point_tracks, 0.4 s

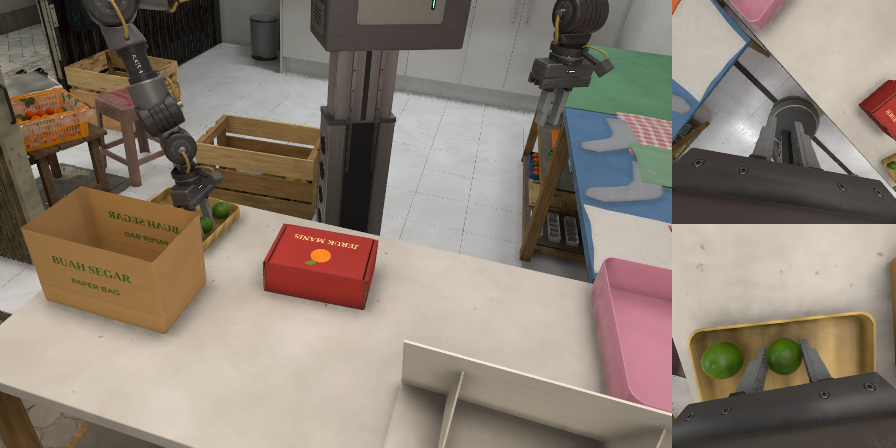R -319 7 1257, 16 88 46, -25 48 -84, 44. L 439 -219 1081, -6 82 57, -96 11 -26, 22. Base. Camera 1533, 6 -82 -57
0: (188.7, 180.4, 1.203)
1: (208.9, 219.4, 1.284)
2: (196.6, 232.3, 1.231)
10: (564.2, 59.7, 1.013)
11: (537.6, 118.0, 1.075)
12: (555.0, 116.8, 1.086)
base: (0.000, 0.000, 0.000)

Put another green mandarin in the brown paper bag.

0: (184.7, 168.0, 1.188)
1: (204.9, 208.7, 1.267)
2: (193.2, 220.3, 1.218)
10: (564.3, 59.7, 1.013)
11: (537.6, 118.0, 1.075)
12: (555.0, 116.8, 1.086)
